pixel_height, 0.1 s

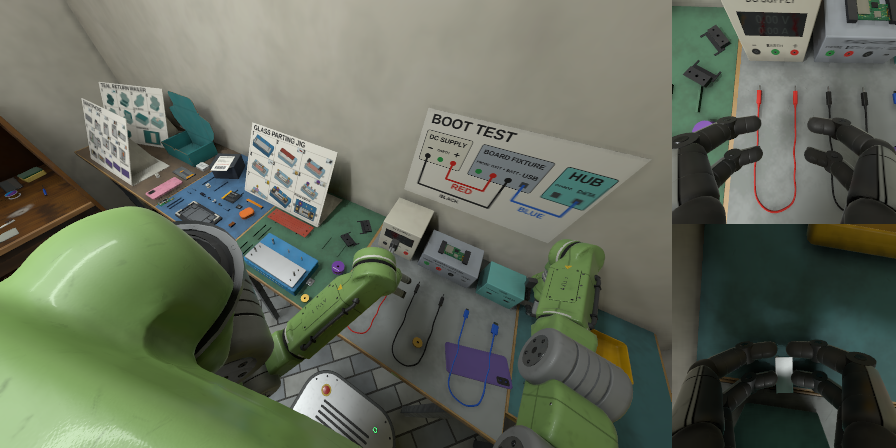R 616 699 257, 21 97 -9, -38 0 -93, 8, tips 18 -14 129, 18 10 128, -18 15 131, -18 -15 131. L 138 586 302, 27 87 42, 84 0 -55, 45, tips 18 30 131, 18 -31 131, -18 -31 131, -18 30 131. Base. Camera 703, 0 76 65, 100 0 0

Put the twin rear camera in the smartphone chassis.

R533305005500500500499t500500501i500500500m500495497r500505497 L383275116500500500501t500500500i500501500m500501500r500500500 B500500500
